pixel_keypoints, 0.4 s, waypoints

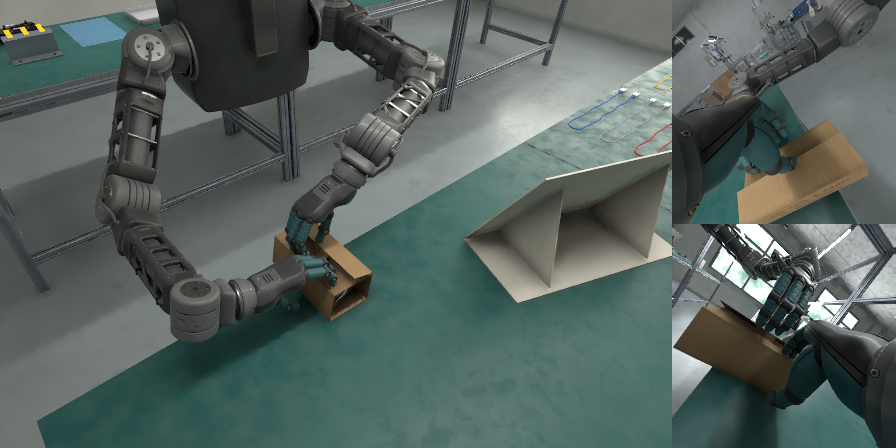R -49 119 837, 50 39 77, 68 -73 -6, 68, tips 15 7 124, 21 89 125, 4 91 127, -12 88 122. L -50 32 868, -12 80 59, 78 -29 55, 34, tips 15 -24 124, 21 -73 126, 4 -72 125, -12 -73 121. Base. Camera 1492, 1 -75 -66

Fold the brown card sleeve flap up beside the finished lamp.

R431568503456622503483578505t500500500i500497501m500487498r500500500 L479443502485516503459531500t500502500i500500500m500500500 B500500500
